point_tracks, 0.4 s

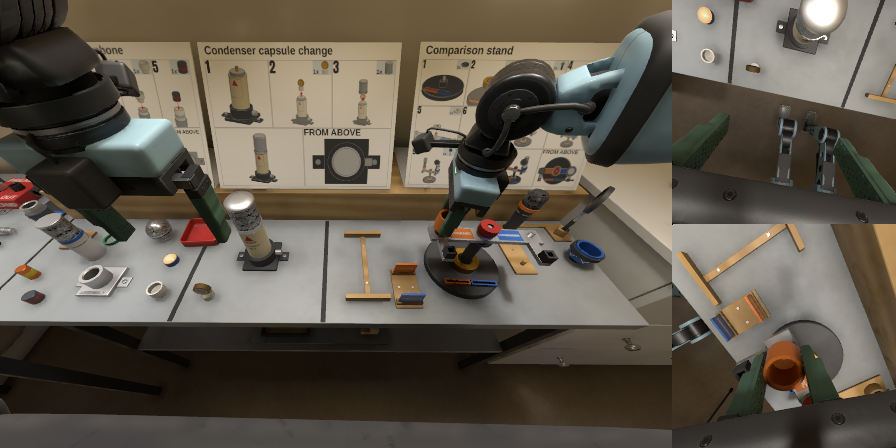R 204 -5 415, -1 66 75, 30 -72 63, 35. L -195 7 264, 0 66 75, 100 1 -2, 110. Base. Head 1 49. Camera 465, 0 -66 -75
0: (476.6, 164.9, 0.324)
1: (445.5, 231.2, 0.397)
2: (445.3, 210.0, 0.432)
10: (84.0, 130.0, 0.174)
11: (224.5, 229.5, 0.263)
12: (115.7, 228.1, 0.265)
base: (0.000, 0.000, 0.000)
head: (0.019, 0.851)

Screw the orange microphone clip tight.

0: (477.1, 164.9, 0.324)
1: (445.7, 233.4, 0.395)
2: (445.6, 207.4, 0.436)
10: (84.7, 129.7, 0.174)
11: (224.9, 229.3, 0.263)
12: (116.1, 227.9, 0.265)
head: (0.021, 0.850)
